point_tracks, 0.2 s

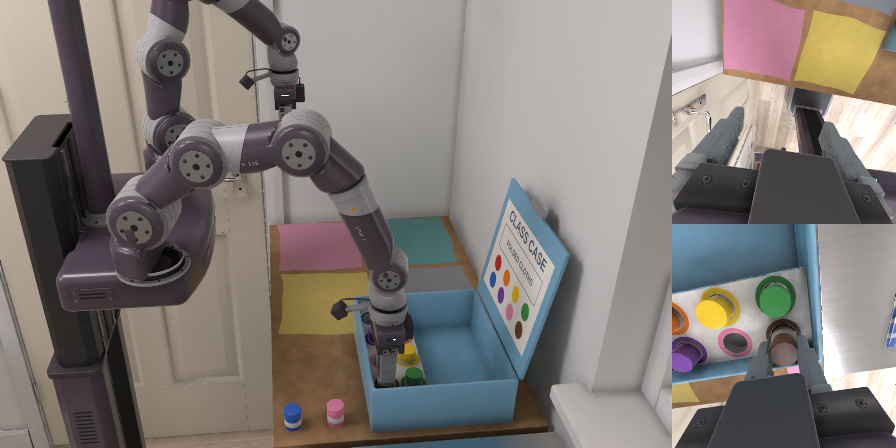R 93 273 1326, 1 87 49, 9 48 -87, 32. L -118 -219 1680, 1 87 49, 9 49 -87, 94. Base. Camera 1009, -1 -87 -49
0: (386.6, 316.5, 1.268)
1: (382.6, 359.1, 1.348)
2: (386.8, 377.3, 1.304)
10: (283.3, 82.3, 1.621)
11: (286.1, 140.3, 1.630)
12: (284.9, 122.4, 1.729)
base: (0.000, 0.000, 0.000)

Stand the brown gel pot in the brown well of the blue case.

0: (386.4, 320.6, 1.272)
1: (382.8, 364.4, 1.349)
2: (386.3, 379.5, 1.312)
10: (283.1, 82.3, 1.621)
11: (286.0, 140.3, 1.630)
12: (284.7, 122.4, 1.729)
